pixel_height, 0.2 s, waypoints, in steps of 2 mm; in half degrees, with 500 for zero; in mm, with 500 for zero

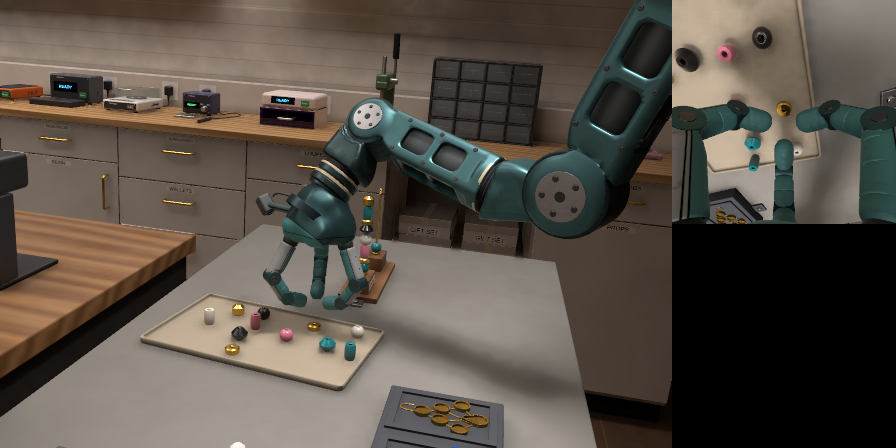R -5 347 841, 0 100 0, 90 0 44, 26, tips 0 -21 136, 18 10 136, -18 11 136. Camera 1265, 2 27 96, 100 -6 0

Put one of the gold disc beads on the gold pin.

R314314452500500500499t500501500i499500500m501500500
